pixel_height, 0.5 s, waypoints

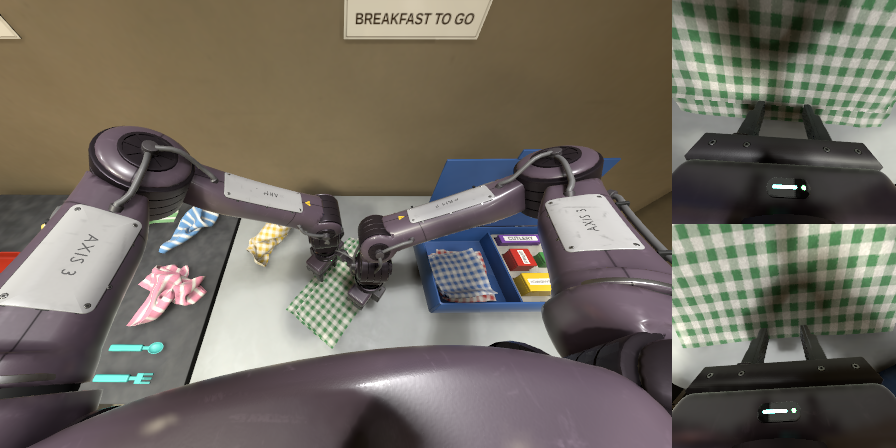R 79 653 211, 0 100 0, 62 0 78, 46. L -29 653 294, 0 100 0, -61 0 -79, 54. Base. Head -8 54. Camera 669, 0 81 59, 100 0 0

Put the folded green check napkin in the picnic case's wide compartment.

R362297011 L326270011 B500500500
